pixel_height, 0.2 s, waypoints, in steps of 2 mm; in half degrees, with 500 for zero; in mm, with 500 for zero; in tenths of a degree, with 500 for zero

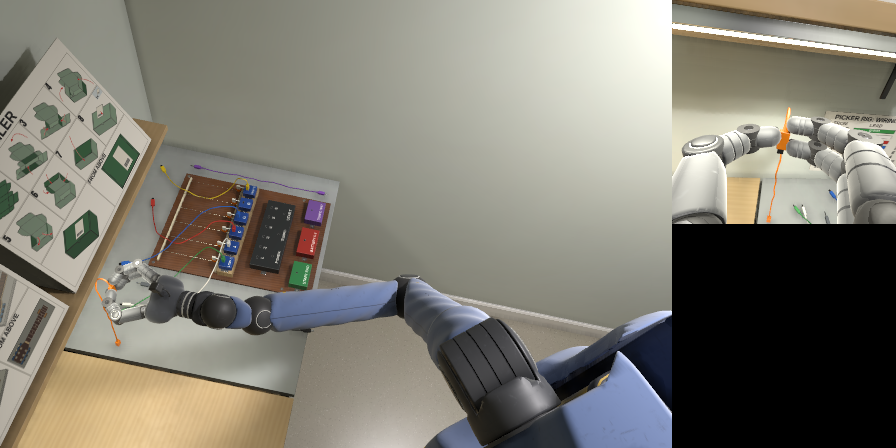R -379 1156 546, -96 14 23, 23 -4 97, 6, tips 0 -15 159, 15 12 160, -15 14 160. Base. Camera 1557, 10 83 55, 99 -12 0

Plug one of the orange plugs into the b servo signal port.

R106279201500497503494t500504498i500497499m500497499 B500500500
